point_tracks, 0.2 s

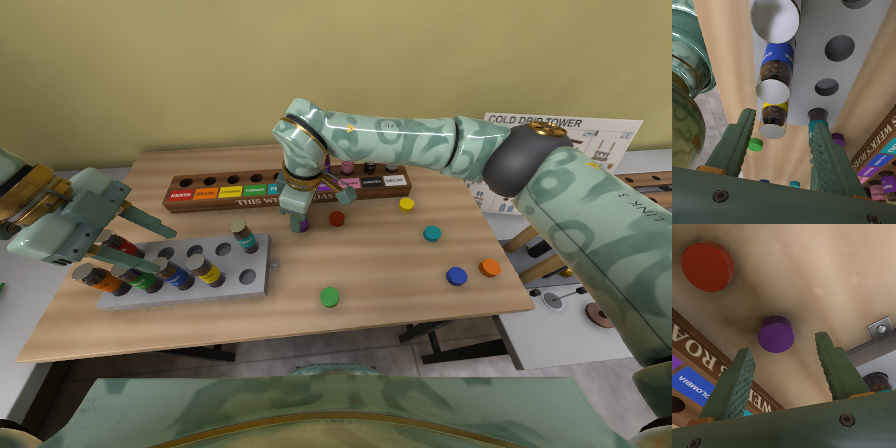R -76 -17 490, -17 52 84, -25 80 -54, 54. L -278 38 349, 42 51 75, 4 -84 54, 49. Base. Head 0 56. Camera 452, 0 -56 -83
0: (302.5, 177.3, 0.389)
1: (305.4, 202.3, 0.510)
2: (294.2, 228.8, 0.470)
10: (50.1, 203.5, 0.259)
11: (166.4, 228.7, 0.367)
12: (145.1, 268.8, 0.330)
base: (0.000, 0.000, 0.000)
head: (-0.003, 0.977)

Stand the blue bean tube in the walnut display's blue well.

0: (300.8, 173.9, 0.395)
1: (304.1, 199.2, 0.516)
2: (292.9, 225.1, 0.476)
10: (40.6, 212.6, 0.254)
11: (161.4, 237.0, 0.361)
12: (137.4, 278.5, 0.323)
